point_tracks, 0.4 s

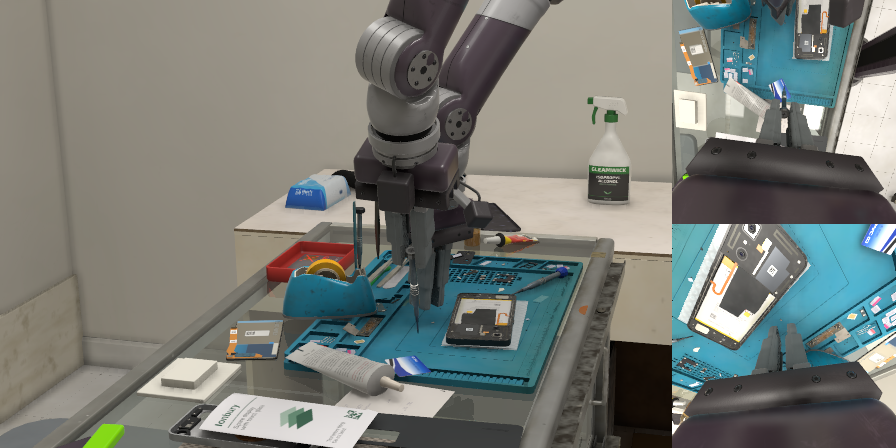R 111 88 1371, -5 95 31, -77 16 -62, 12. L 79 27 1169, 9 81 57, 93 13 -33, 14. Base. Camera 486, -3 -96 -26
0: (433.5, 201.2, 1.334)
1: (435.2, 292.2, 1.381)
2: (416.5, 297.5, 1.361)
10: (404.4, 151.5, 1.101)
11: (426.4, 251.5, 1.164)
12: (395.5, 247.1, 1.175)
base: (0.000, 0.000, 0.000)

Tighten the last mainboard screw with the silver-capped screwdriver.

0: (437.2, 203.9, 1.332)
1: (428.1, 293.5, 1.383)
2: (421.1, 301.7, 1.354)
10: (404.6, 151.3, 1.101)
11: (420.2, 250.5, 1.166)
12: (401.9, 247.8, 1.173)
